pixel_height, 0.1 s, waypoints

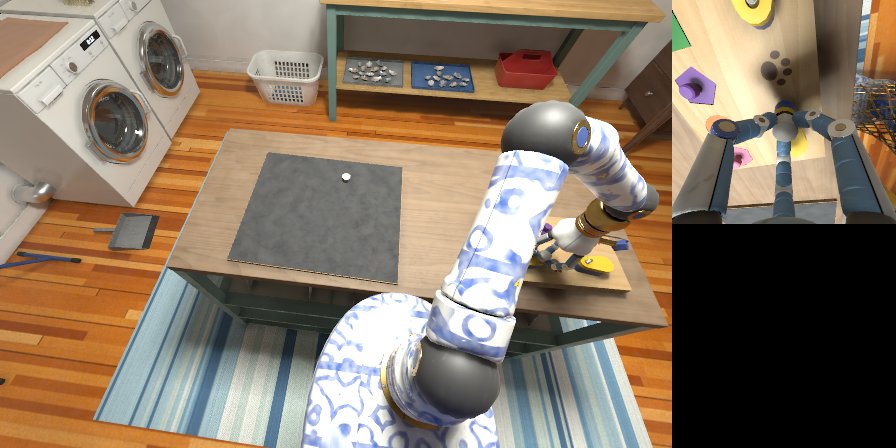R 555 690 323, 0 100 1, -75 1 -66, 23, tips 0 -17 146, 17 10 146, -18 10 146. Base. Camera 778, 0 85 52, 100 0 0

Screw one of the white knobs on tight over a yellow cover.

R545254088500520501485t501516491i480489488m518490490 B500500500
